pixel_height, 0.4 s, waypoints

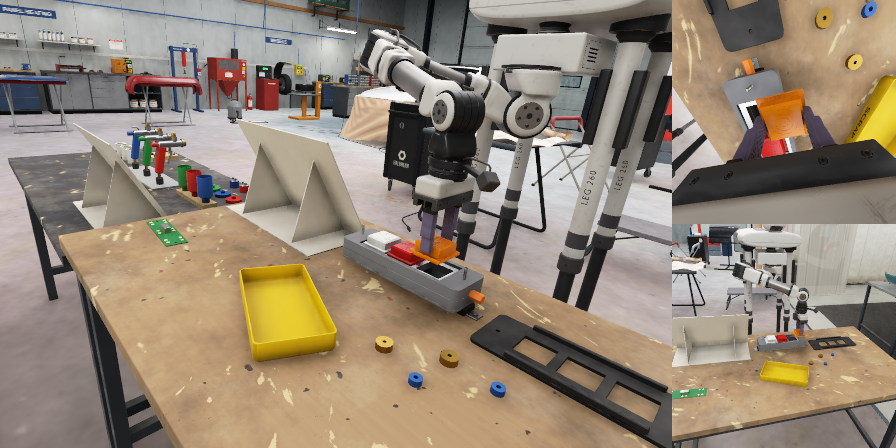R 196 271 649, 0 100 0, -74 0 -67, 51. Base. Camera 407, 2 36 93, 100 -6 0

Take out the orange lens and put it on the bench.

R424283083500500500494
